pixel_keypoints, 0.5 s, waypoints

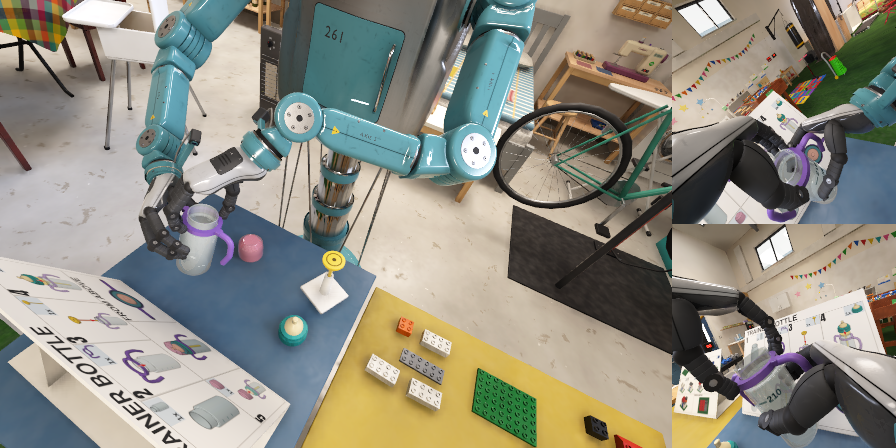R -242 28 540, 69 72 6, -40 44 -80, 51, tips 16 10 124, 21 77 125, 4 77 125. L -216 -11 511, -40 69 61, 71 -19 68, 56, tips 17 -12 125, 21 -83 125, 4 -83 125. Base. Camera 613, 19 -68 -71

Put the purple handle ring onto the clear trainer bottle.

R309447500371511490346535512t502537491i500476494m500486496 L378402507384486497347497517t499487498i500508500m500506499 B500500500
